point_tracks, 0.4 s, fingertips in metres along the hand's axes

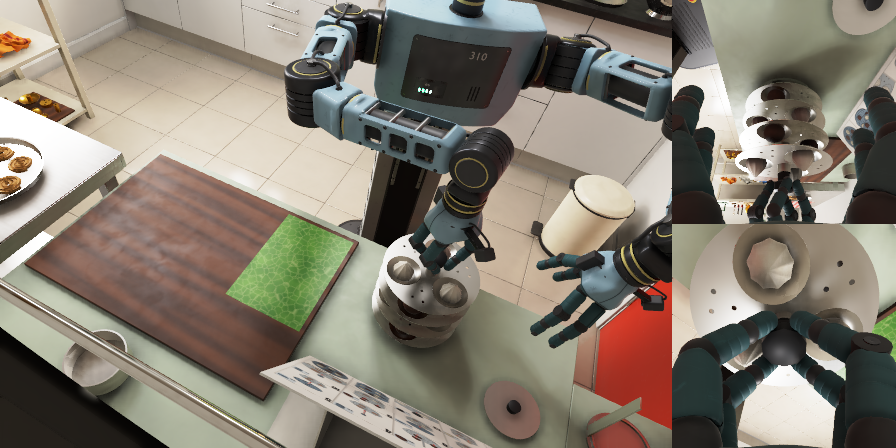R 173 58 735, -9 65 76, -94 21 -28, 8, tips 19 -12 129, 19 12 129, -19 13 129, -19 -12 130. L 351 126 707, -43 47 77, -37 69 -63, 112, tips 19 66 131, 19 -66 131, -19 -66 131, -19 66 131. Base. Camera 776, 9 -65 -76
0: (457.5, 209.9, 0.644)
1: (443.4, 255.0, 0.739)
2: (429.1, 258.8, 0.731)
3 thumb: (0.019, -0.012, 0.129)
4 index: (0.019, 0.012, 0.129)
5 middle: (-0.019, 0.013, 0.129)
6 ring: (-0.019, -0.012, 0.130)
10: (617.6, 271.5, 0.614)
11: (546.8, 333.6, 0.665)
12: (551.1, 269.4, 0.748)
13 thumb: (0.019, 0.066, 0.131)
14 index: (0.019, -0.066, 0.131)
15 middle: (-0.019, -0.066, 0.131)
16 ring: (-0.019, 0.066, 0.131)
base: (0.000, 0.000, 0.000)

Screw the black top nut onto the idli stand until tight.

0: (457.7, 209.9, 0.643)
1: (441.5, 260.2, 0.731)
2: (431.7, 253.5, 0.738)
3 thumb: (0.018, -0.005, 0.127)
4 index: (0.019, 0.001, 0.124)
5 middle: (-0.019, 0.002, 0.125)
6 ring: (-0.019, 0.001, 0.124)
10: (617.5, 271.4, 0.614)
11: (546.7, 333.6, 0.665)
12: (551.1, 269.4, 0.748)
